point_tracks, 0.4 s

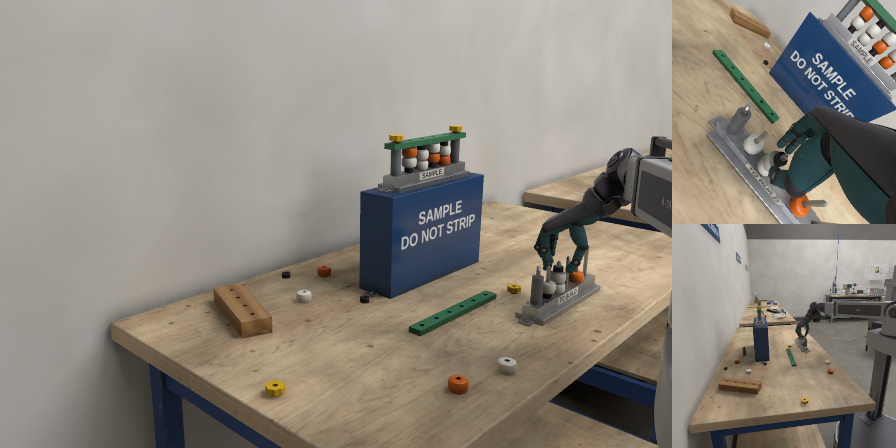R 448 83 1318, 0 96 27, -87 -13 48, 28, tips 15 25 122, 21 69 123, 4 69 123, -12 69 119, -28 70 108. Base. Camera 526, 0 -96 -27
0: (562.9, 206.3, 1.285)
1: (569.8, 266.0, 1.306)
2: (545.0, 262.1, 1.329)
3: (0.015, 0.025, 0.122)
4: (0.021, 0.069, 0.123)
5: (0.004, 0.069, 0.123)
6: (-0.012, 0.069, 0.119)
7: (-0.028, 0.070, 0.108)
base: (0.000, 0.000, 0.000)

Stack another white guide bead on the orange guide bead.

0: (562.7, 199.2, 1.280)
1: (570.1, 259.3, 1.300)
2: (544.5, 255.4, 1.324)
3: (0.015, 0.024, 0.122)
4: (0.021, 0.071, 0.123)
5: (0.004, 0.071, 0.122)
6: (-0.012, 0.072, 0.119)
7: (-0.028, 0.073, 0.108)
